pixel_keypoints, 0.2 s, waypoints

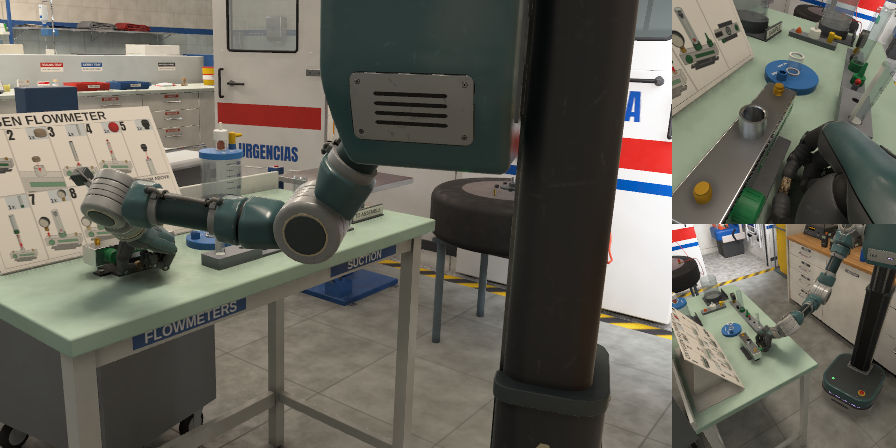R -353 85 1207, -33 80 50, 61 -23 76, 5, tips 18 32 106, 19 61 107, 7 43 70, -9 40 62, -21 40 56. Base. Camera 395, 2 -97 -25

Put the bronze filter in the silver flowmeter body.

R313482499300569498309564495t500502499i500497499m500500498r499501499l500500499 B500500500
